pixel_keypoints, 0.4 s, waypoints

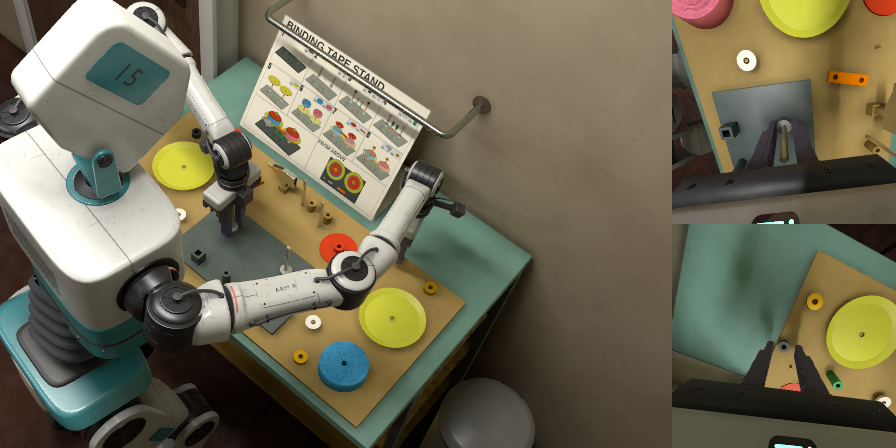R 146 57 1850, -11 57 82, -41 72 -56, 39. L -228 4 1839, -10 57 82, 62 -60 50, 26. Base. Camera 1574, 11 -57 -82

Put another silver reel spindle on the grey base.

R574491500 L396453501404490502387513499 B500500500
